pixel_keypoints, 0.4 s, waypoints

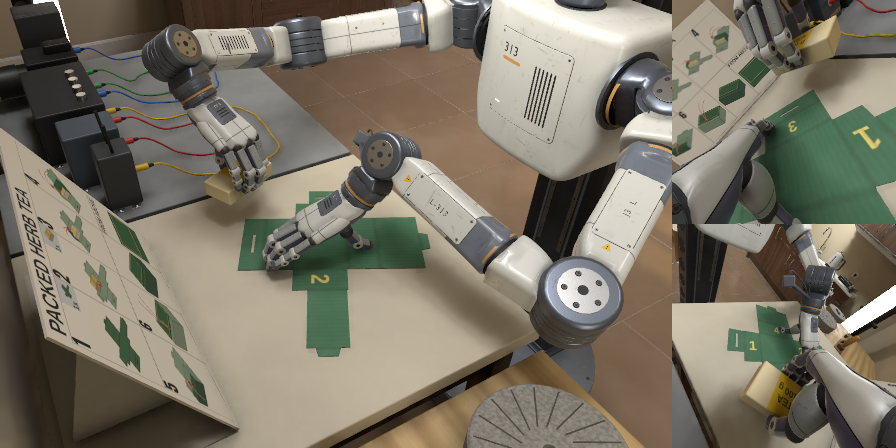R -164 -86 1017, -1 78 63, 83 36 -43, 53, tips 15 13 124, 21 81 125, 4 81 125, -13 81 121, -28 79 109. L -29 55 989, -3 78 63, 98 -11 18, 96, tips 15 37 105, 21 -130 107, 4 -130 108, -13 -131 105, -31 -124 85. Base. Camera 1462, 1 -78 -63

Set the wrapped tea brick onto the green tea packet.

R397332500391417497417433503t499515498i500493499m500496500r500498501l500499500 L476472496506540510447576483t502499501i500500500m497505503r500500500l500500499
